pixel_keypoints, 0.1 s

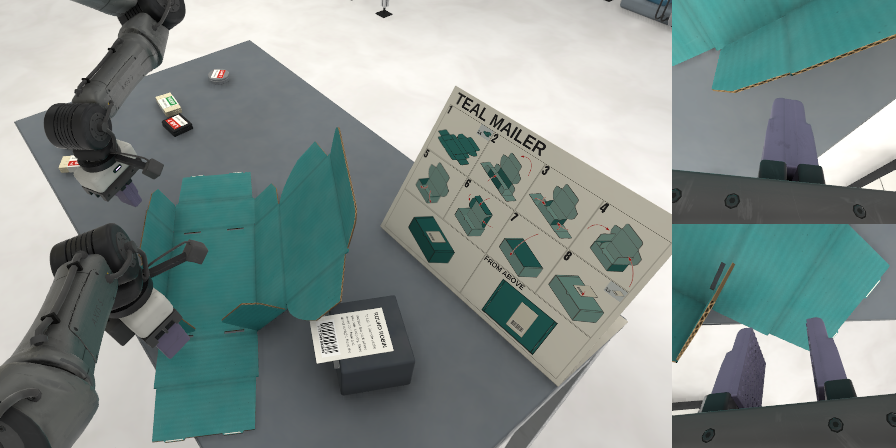R -240 157 722, 23 66 72, 76 35 -55, 35. L -381 -50 943, 14 60 79, -46 74 -48, 0. Base. Camera 751, 0 -68 -73

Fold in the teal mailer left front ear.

R255576525292642515320652525 L270383526293460520297449523 B500500500
